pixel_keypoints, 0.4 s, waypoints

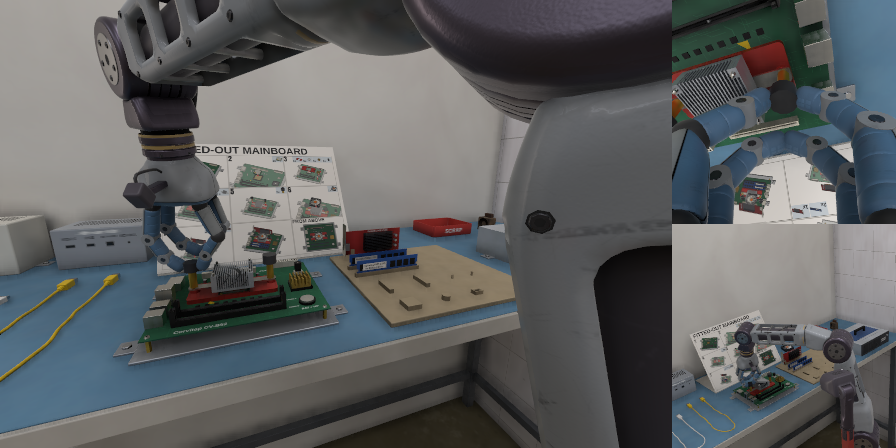R -214 48 402, -2 91 42, -100 1 -7, 15, tips 18 -15 146, 18 16 146, -18 5 142, -18 -5 142. Base. Head -19 12. Camera 214, 0 -98 -22

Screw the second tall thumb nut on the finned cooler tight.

R337429508368549459365543504t500517493i500476489m500488494r500512494 B500500500 E500500
